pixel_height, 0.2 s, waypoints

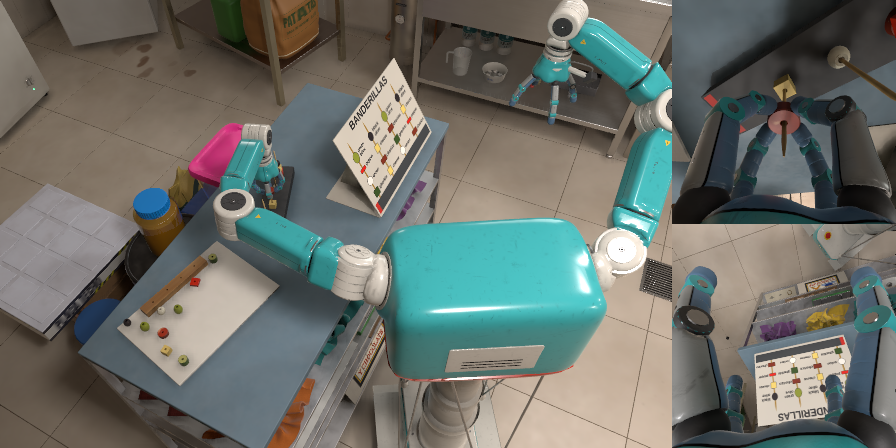R 457 877 1063, 0 100 0, -100 0 -3, 126, tips 0 -73 123, 72 0 123, 0 72 123, -72 0 123. L -259 1206 1099, 1 100 0, -16 0 99, 22, tips 0 17 123, 17 0 123, 0 -18 123, -18 0 123. Base. Camera 1313, -4 78 62, 100 5 0

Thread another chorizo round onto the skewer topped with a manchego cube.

R542099435 L269194083500500500486t500499499i499500500m500501500r501500499 B500500500
